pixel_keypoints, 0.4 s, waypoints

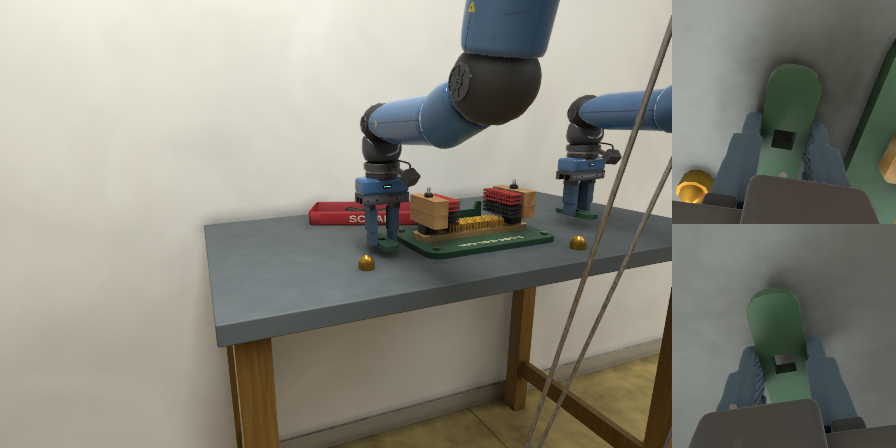R 572 -35 984, 3 97 24, 94 -11 31, 33. L 93 28 833, 3 97 24, 95 -11 30, 33. Base. Camera 1083, -3 -97 -25

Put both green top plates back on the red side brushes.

R724340453712422457726420453 L556360482565451481547453485 B500500500
